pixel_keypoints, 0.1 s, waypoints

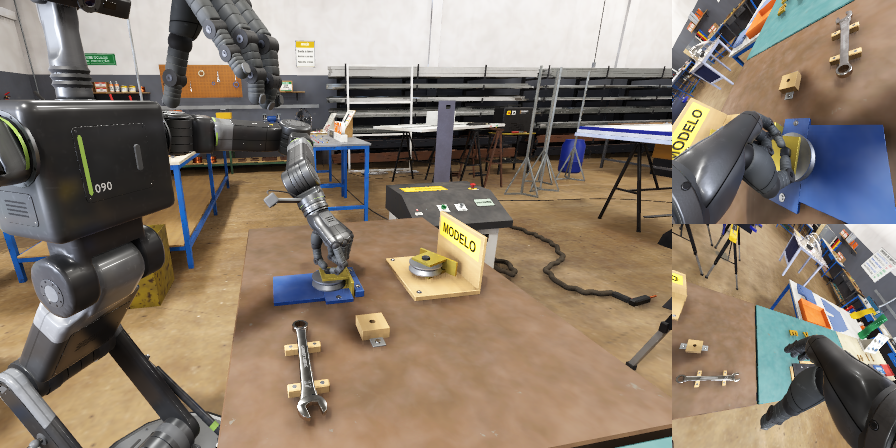R -115 -127 352, 1 95 32, 94 10 -33, 96, tips 15 -12 123, 21 106 124, 4 106 125, -13 107 122, -28 104 102. L -15 109 804, 0 95 33, -73 -22 65, 5, tips 17 -32 106, 19 -60 108, 7 -44 66, -10 -42 59, -22 -41 53. Base. Camera 394, -1 -95 -32

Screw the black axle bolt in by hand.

R367114498335308498434306498 L492496502492569501494574501t502489494i502511494m500499498r499500499l500499499 B500500500
